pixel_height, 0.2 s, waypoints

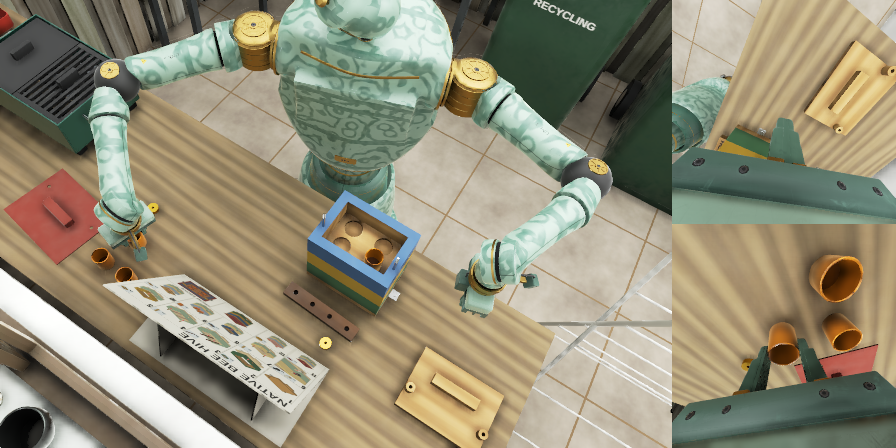R -414 1116 539, -18 97 19, -73 0 -68, 38. L 339 993 349, 0 100 0, -27 0 -96, 0. Base. Camera 1175, 6 88 47, 100 -7 0

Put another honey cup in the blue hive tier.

R137235095499493498498 L465300182500500500501 B500500500
